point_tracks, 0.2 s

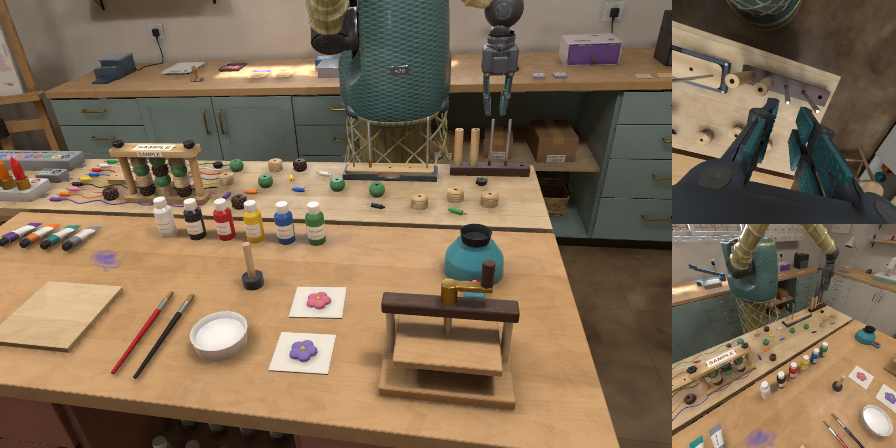R 405 -300 1284, 7 86 51, 98 4 -21, 24. Base. Camera 1467, -7 -86 -51
0: (498.6, 56.6, 1.223)
1: (485.3, 105.0, 1.289)
2: (503.3, 104.9, 1.280)
base: (0.000, 0.000, 0.000)

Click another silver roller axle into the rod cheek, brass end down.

0: (497.7, 63.3, 1.236)
1: (484.4, 110.9, 1.302)
2: (502.3, 110.8, 1.293)
